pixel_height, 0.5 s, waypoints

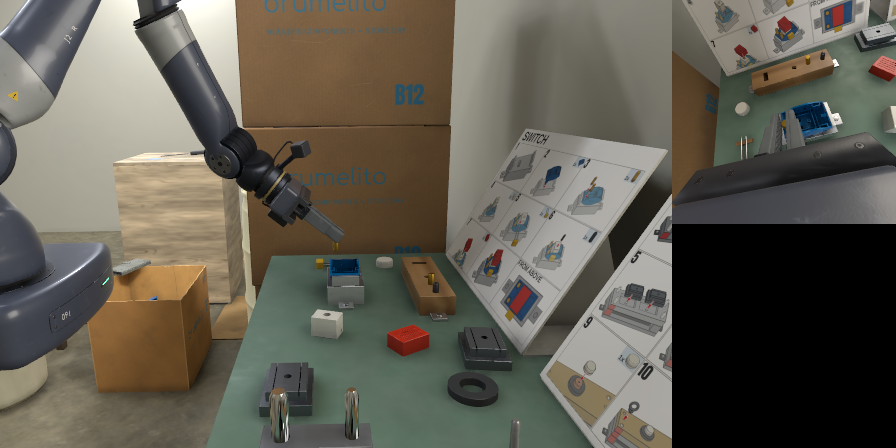R -4 228 832, 77 64 1, 2 0 -100, 9. Base. Camera 329, 0 25 97, 100 1 0

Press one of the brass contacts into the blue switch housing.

R331232101500500500491 B500500500
